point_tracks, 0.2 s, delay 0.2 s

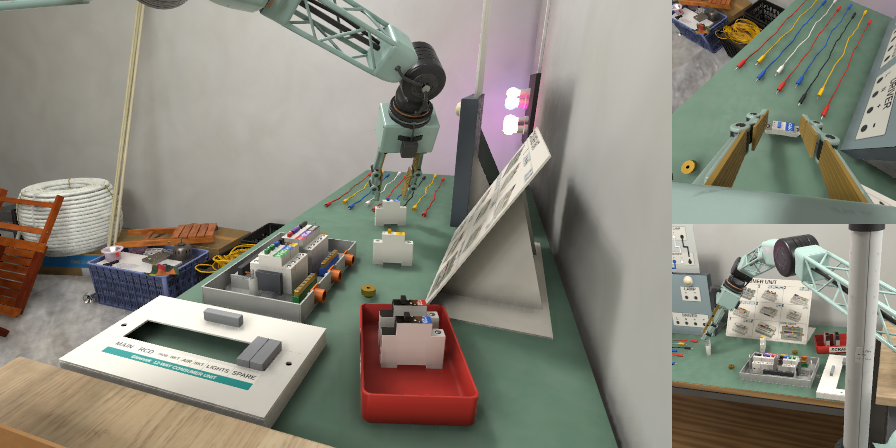R 142 -87 1087, -5 61 79, 100 -2 9, 63. Base. Camera 1202, 0 -95 -31
0: (398.7, 154.4, 0.991)
1: (374.6, 189.1, 1.083)
2: (406.5, 188.6, 1.090)
base: (0.000, 0.000, 0.000)

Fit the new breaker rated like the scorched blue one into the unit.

0: (398.8, 157.0, 0.993)
1: (375.8, 191.6, 1.085)
2: (405.9, 190.9, 1.091)
